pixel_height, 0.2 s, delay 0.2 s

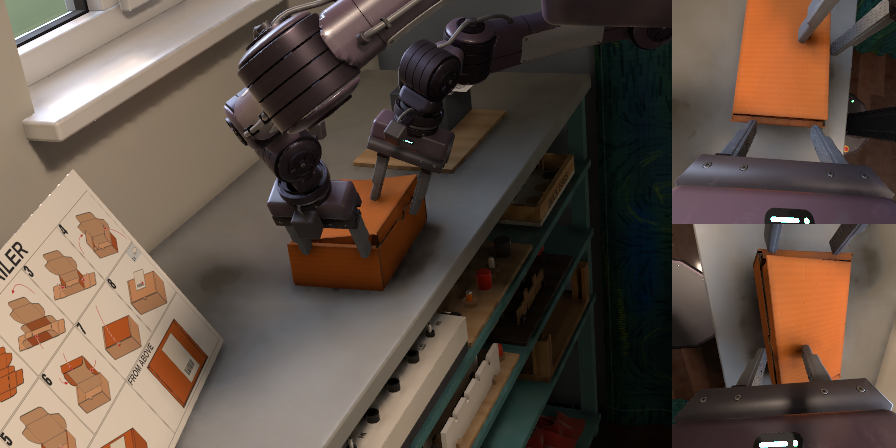R -6 690 1484, -32 94 11, -88 -34 33, 50. L -98 699 1372, 16 89 42, 93 0 -36, 77. Base. Camera 774, -6 44 90, 99 14 0

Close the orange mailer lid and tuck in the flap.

R398209063500500499499 L335254063497500501501 B500500500
